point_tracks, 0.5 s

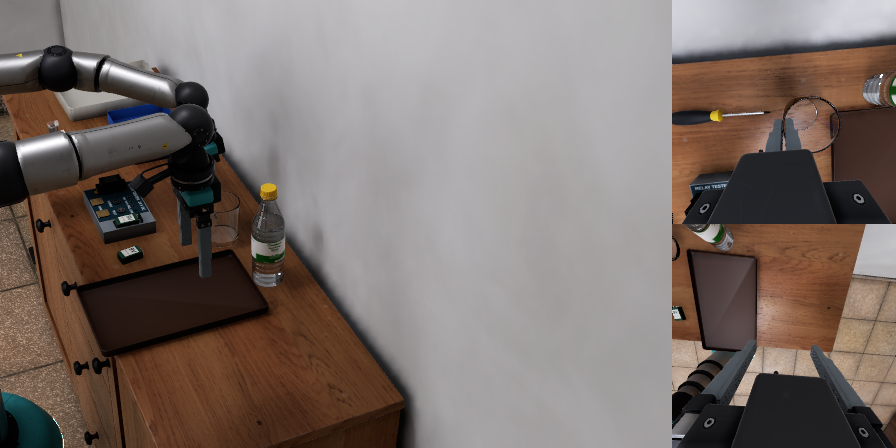R -224 47 1487, -5 82 57, 45 53 -72, 80. L -253 -60 1940, 12 79 60, 45 49 -75, 4. Camera 1160, 5 -82 -57
0: (191.5, 189.3, 1.418)
1: (184.2, 235.4, 1.523)
2: (205.3, 270.2, 1.450)
10: (201.5, 145.7, 1.869)
11: (215.5, 196.9, 1.932)
12: (211.5, 191.6, 1.949)

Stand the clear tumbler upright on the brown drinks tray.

0: (191.5, 189.2, 1.418)
1: (184.1, 235.4, 1.523)
2: (205.3, 270.1, 1.450)
10: (201.0, 130.4, 1.850)
11: (215.0, 182.3, 1.914)
12: (211.6, 177.9, 1.929)
